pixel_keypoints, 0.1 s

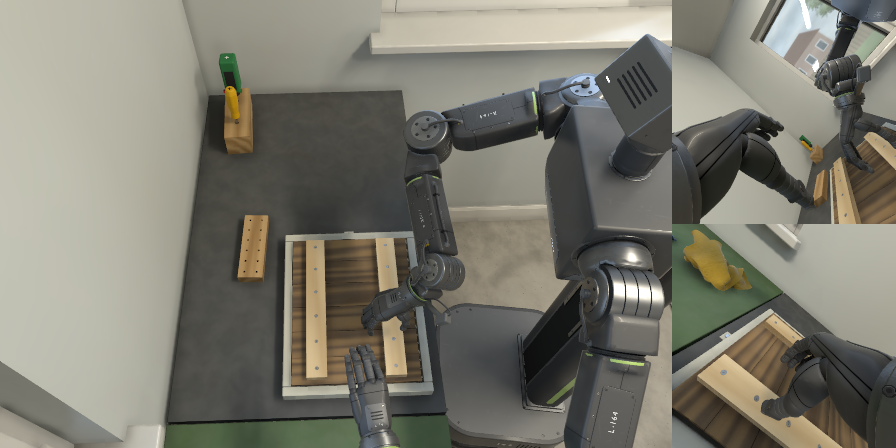R 109 223 1174, 2 64 77, -99 9 -5, 56, tips 13 5 104, 18 74 105, 3 74 105, -11 74 102, -24 76 92. L 52 267 974, -23 -28 93, 2 96 29, 81, tips 13 10 103, 18 -89 104, 3 -90 105, -11 -90 102, -24 -88 86. Base. Camera 1993, 0 -54 -84

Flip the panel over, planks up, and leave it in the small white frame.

R564630503578674500540676503t500500500i500500500m500500500r500500500l500501500 L550784500 B500500500
